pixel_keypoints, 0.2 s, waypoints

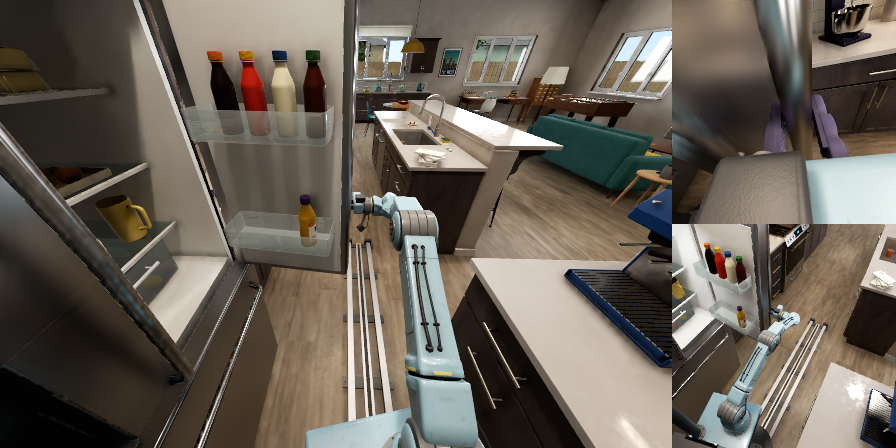R 14 -68 849, -100 1 -2, -2 -58 82, 26. Base. Head -10 35. Camera 632, 0 -82 -57

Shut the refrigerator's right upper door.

R535476481503479492502474468 B500500500
